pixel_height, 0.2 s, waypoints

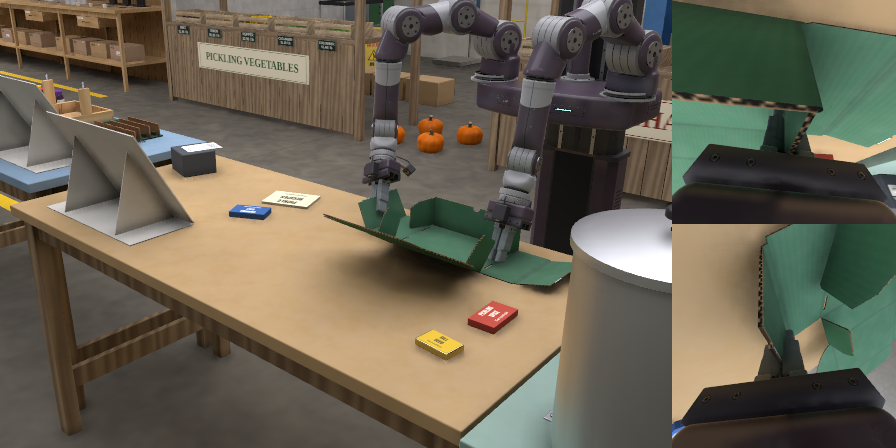R 108 616 1691, -9 77 -63, 65 -43 -63, 7. L 362 643 1444, -27 91 -32, 69 -5 -72, 8. Base. Camera 662, 0 36 93, 100 0 0

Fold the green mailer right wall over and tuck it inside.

R380201066508501508493 L496257016499500500501 B500500500
